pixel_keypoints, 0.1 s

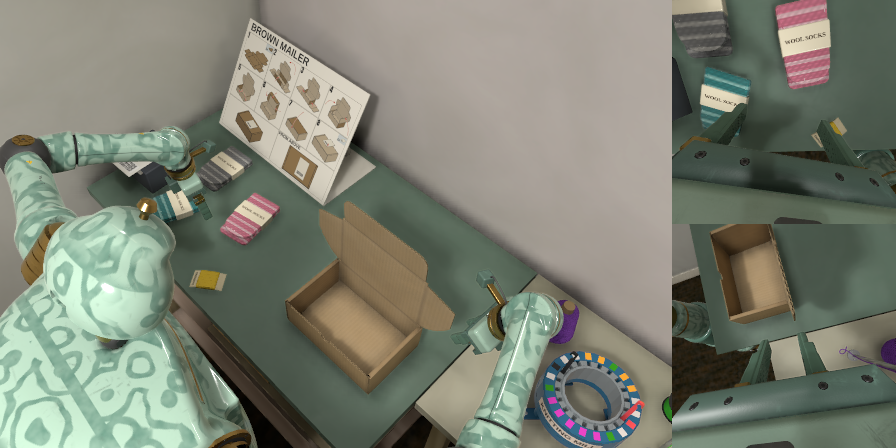R 253 209 1137, -34 28 90, 74 -51 44, 38. L -347 -60 1470, 11 55 83, 51 68 -52, 99. Base. Camera 1258, 0 -62 -79

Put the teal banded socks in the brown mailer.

R671641502624672498641643500 L331401517353474513336424516 B500500500
